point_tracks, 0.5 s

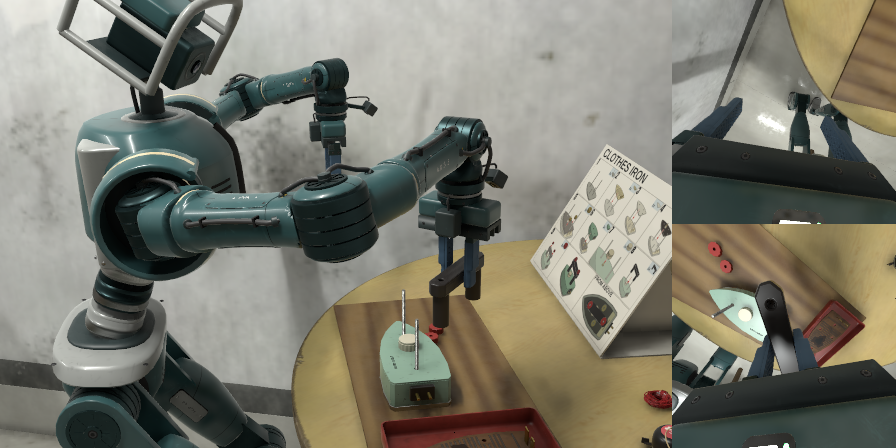R 182 77 1143, 4 94 34, 81 17 -56, 27. L -6 -103 1602, 3 94 35, 10 35 -93, 110. Base. Camera 1467, -4 -94 -35
0: (458.5, 198.4, 1.102)
1: (443.3, 271.5, 1.156)
2: (471.5, 278.0, 1.130)
10: (330.3, 117.4, 1.559)
11: (335.5, 183.2, 1.541)
12: (329.3, 165.3, 1.662)
base: (0.000, 0.000, 0.000)

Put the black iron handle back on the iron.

0: (425.7, 188.9, 1.150)
1: (418.4, 262.9, 1.191)
2: (431.7, 262.1, 1.193)
10: (330.2, 117.6, 1.560)
11: (335.4, 183.4, 1.541)
12: (329.2, 165.5, 1.662)
